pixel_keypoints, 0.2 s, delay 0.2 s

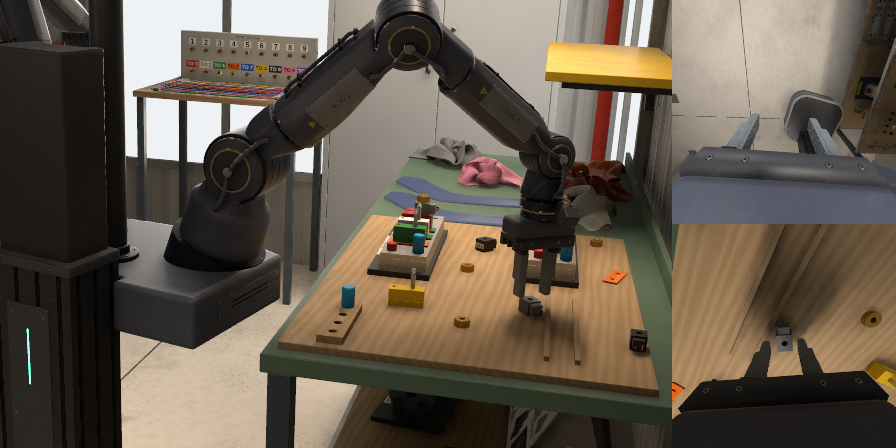R 319 104 1557, -5 96 27, -93 6 -37, 38. L -524 -177 2006, -5 96 27, 96 12 -25, 70. Base. Camera 562, 4 -96 -27

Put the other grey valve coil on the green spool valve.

R700491501 L250288500 B500500500
